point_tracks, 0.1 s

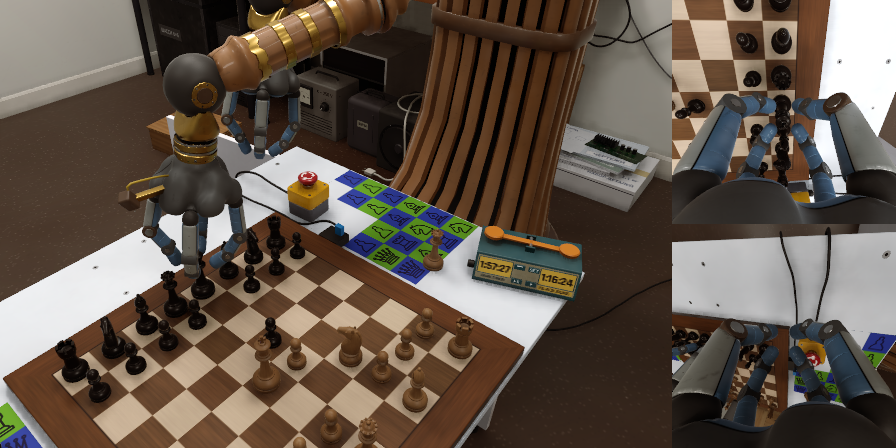R -149 -153 1057, -11 91 39, 99 7 13, 31, tips 0 -26 179, 25 0 179, 0 25 179, -25 0 179. L -223 52 861, -13 84 53, -99 -7 -13, 39, tips 0 30 179, 29 0 179, 0 -29 179, -30 0 179. Camera 653, 0 -80 -60
0: (263.2, 83.5, 1.010)
1: (246.2, 144.3, 1.053)
2: (272.6, 146.6, 1.060)
3: (0.000, -0.026, 0.179)
4: (0.025, 0.000, 0.179)
5: (0.000, 0.025, 0.179)
6: (-0.025, 0.000, 0.179)
10: (195.2, 190.8, 0.797)
11: (176.8, 254.6, 0.857)
12: (214.6, 256.8, 0.865)
13: (0.000, 0.030, 0.179)
14: (0.029, 0.000, 0.179)
15: (0.000, -0.029, 0.179)
16: (-0.030, 0.000, 0.179)

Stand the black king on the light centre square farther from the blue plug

0: (263.3, 83.5, 1.009)
1: (246.3, 144.2, 1.053)
2: (272.6, 146.6, 1.060)
4: (0.026, 0.000, 0.179)
5: (0.000, 0.026, 0.179)
6: (-0.026, 0.000, 0.179)
10: (195.2, 190.8, 0.797)
11: (177.5, 254.7, 0.857)
12: (213.9, 256.8, 0.865)
13: (0.000, 0.027, 0.179)
14: (0.027, 0.000, 0.179)
15: (0.000, -0.027, 0.179)
16: (-0.027, 0.000, 0.179)
